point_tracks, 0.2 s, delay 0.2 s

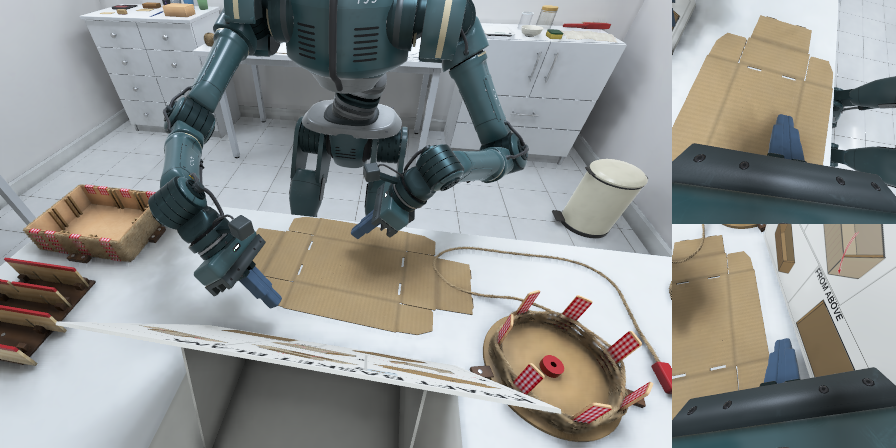R -106 124 544, 59 74 31, -27 55 -79, 0. L 46 15 670, -61 52 60, 19 -64 74, 0. Base. Camera 527, 0 -74 -68
0: (220.2, 245.6, 0.507)
1: (273.4, 293.5, 0.552)
2: (268.3, 302.3, 0.536)
10: (400.0, 197.0, 0.597)
11: (358.1, 227.0, 0.677)
12: (356.7, 233.5, 0.662)
base: (0.000, 0.000, 0.000)

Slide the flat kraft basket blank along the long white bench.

0: (227.1, 254.1, 0.506)
1: (277.1, 301.1, 0.558)
2: (272.7, 310.1, 0.542)
10: (395.2, 200.3, 0.597)
11: (356.5, 229.7, 0.682)
12: (354.8, 236.3, 0.668)
